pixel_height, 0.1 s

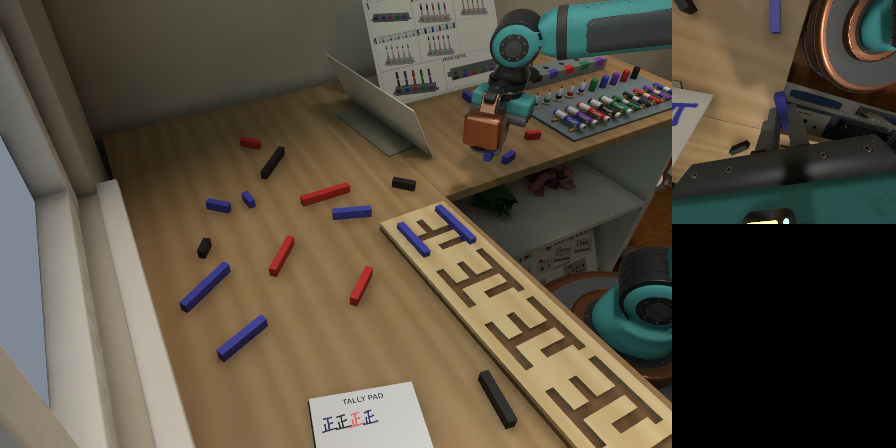R 320 550 872, 1 100 1, 83 0 -56, 13. Base. Camera 644, 0 66 75, 100 1 0

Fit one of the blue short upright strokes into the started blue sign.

R482165091499517501487 B500500500
